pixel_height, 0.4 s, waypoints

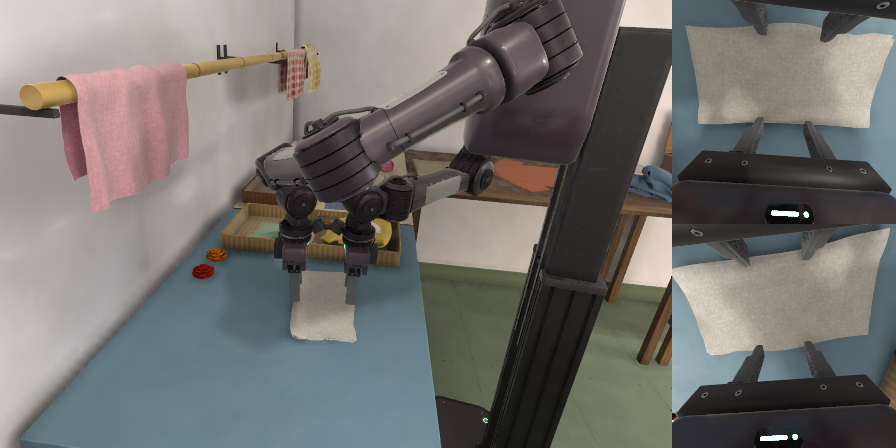R 60 511 805, -5 100 0, 0 0 100, 58. L -59 511 806, 2 100 0, 1 0 -100, 57. Base. Camera 547, 2 40 91, 100 -6 0

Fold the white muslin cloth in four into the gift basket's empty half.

R348297014500499498500 L295295014500500502500 B500500500
